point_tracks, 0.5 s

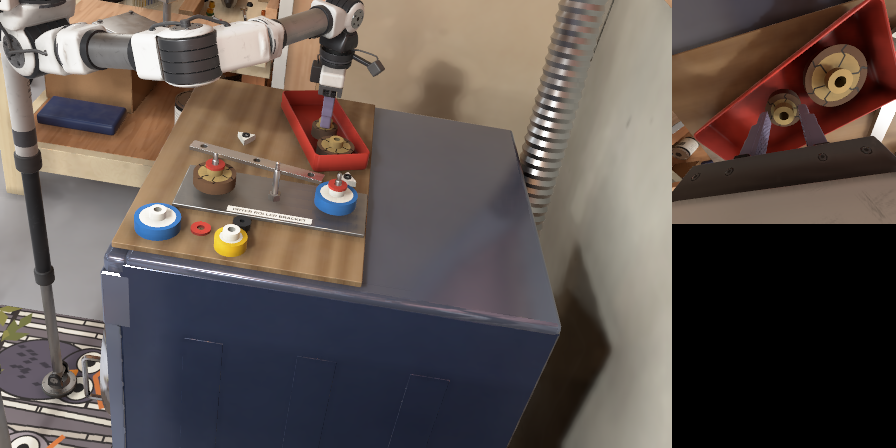R -19 -224 1507, -15 80 59, -8 58 -81, 40. Base. Camera 773, 15 -79 -59
0: (334.3, 62.0, 1.436)
1: (327.2, 108.8, 1.531)
2: (324.5, 122.1, 1.482)
base: (0.000, 0.000, 0.000)

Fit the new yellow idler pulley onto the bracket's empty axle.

0: (323.8, 46.7, 1.334)
1: (316.9, 97.8, 1.429)
2: (313.6, 111.7, 1.381)
